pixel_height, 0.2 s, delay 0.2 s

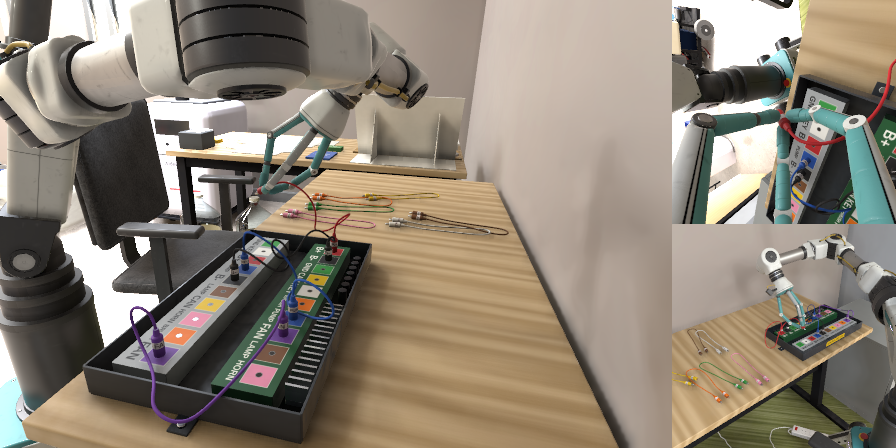R -121 203 712, -62 78 7, 66 56 -50, 8, tips 0 -11 198, 8 4 199, -10 4 199. Base. Camera 346, 1 36 93, 100 -2 0

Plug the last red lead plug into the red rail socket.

R258188153446542440499t500515495i480488490m521488490 B500500500
